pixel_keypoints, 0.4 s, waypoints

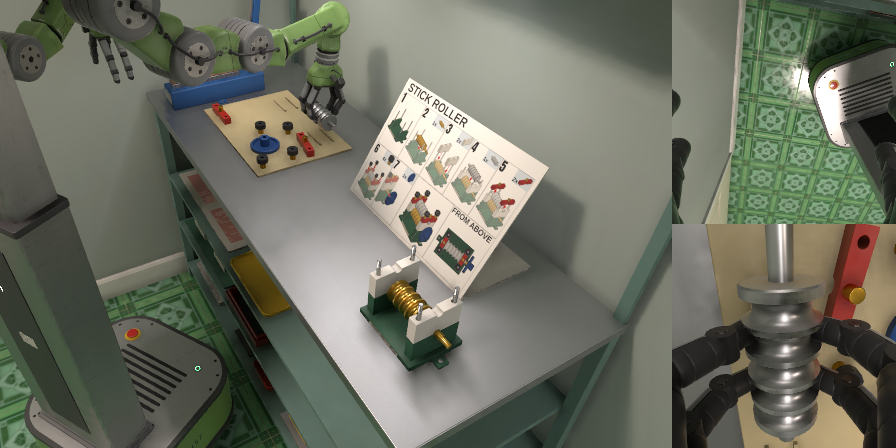R -42 -296 1512, -12 80 58, -86 21 -47, 29, tips 18 -22 145, 18 22 145, -18 22 145, -18 -22 145. L -595 -418 1482, -2 77 63, 63 50 -60, 126, tips 18 74 147, 18 -74 147, -18 -74 147, -18 74 147. Base. Camera 809, 2 -77 -63

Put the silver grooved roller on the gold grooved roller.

R488266495488329493478331497t501531483i500458475m500456473r500544473 L266197500 B500500500
